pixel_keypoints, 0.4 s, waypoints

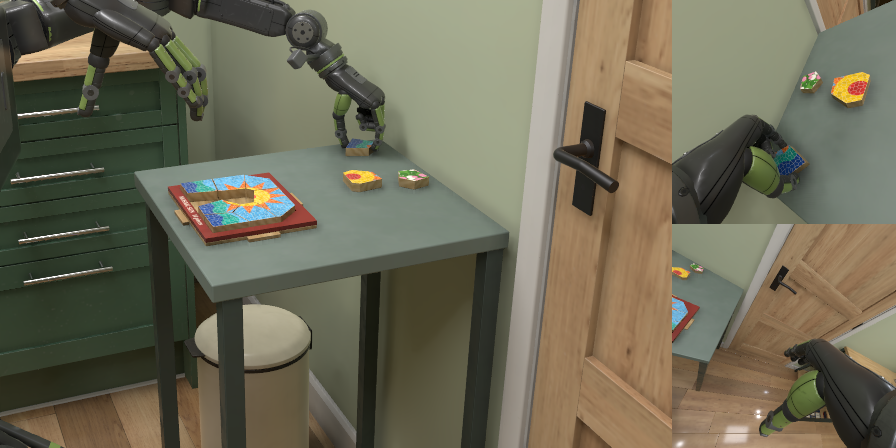R -210 -128 1085, -2 91 41, 99 -3 10, 96, tips 15 -12 123, 21 106 124, 4 106 125, -13 107 122, -28 104 102. L 45 -147 1812, 1 91 41, -95 -12 30, 26, tips 15 -18 124, 15 -73 126, 7 -43 74, -10 -40 66, -21 -39 60. Base. Camera 635, 2 -91 -41

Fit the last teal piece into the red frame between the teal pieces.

L524281500516377499532378501t500495500i501505499m500500497r500500497l501500497 B500500500
